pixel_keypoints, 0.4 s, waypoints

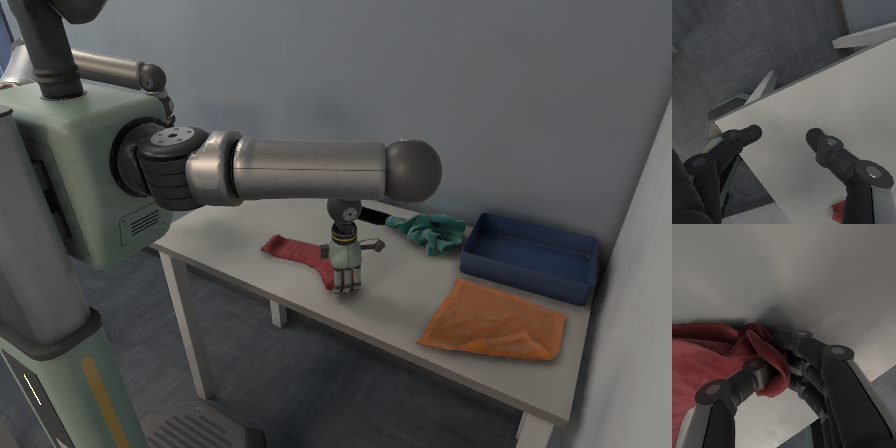R 21 155 1105, 1 83 55, 20 54 -82, 3, tips 0 -14 145, 23 -1 145, 0 8 148, -23 1 145. L -495 -134 1373, 1 85 52, 88 -26 40, 42, tips 0 31 145, 23 -103 129, 0 -29 147, -23 -103 129. Base. Camera 726, -1 -85 -52

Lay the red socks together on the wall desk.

R505508521506573495507578499t500516493i500494497m500487494r500495498 L332380500352430501329438499t500500500i500500500m500500500r500500500 B500500500
